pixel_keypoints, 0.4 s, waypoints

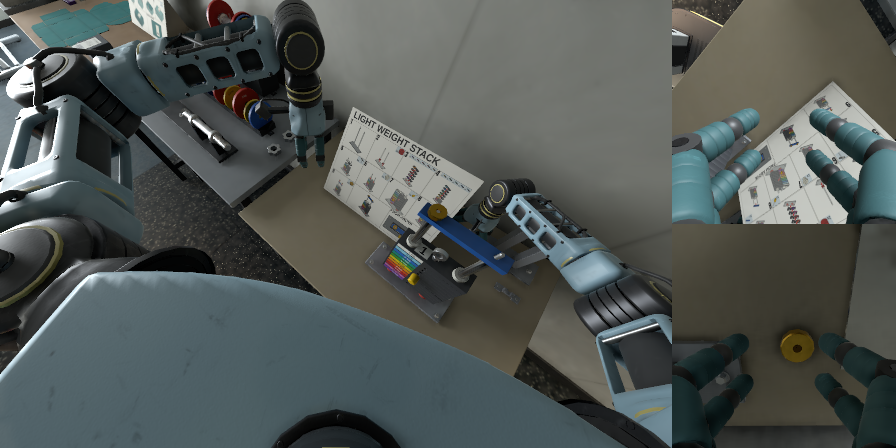R 419 23 732, 1 44 90, -74 -60 30, 51, tips 18 -34 131, 19 34 131, -19 33 131, -19 -34 131. L -54 -161 511, -1 44 90, -7 -89 44, 37, tips 19 27 131, 19 -26 131, -19 -27 131, -19 26 131. Base. Camera 714, 0 -44 -90

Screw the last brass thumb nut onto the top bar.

R642490540632526533611503535t500500500i500500500m500501500 L470321500475382497476406503t500500500i500500500m500500500r500500500 B500500500
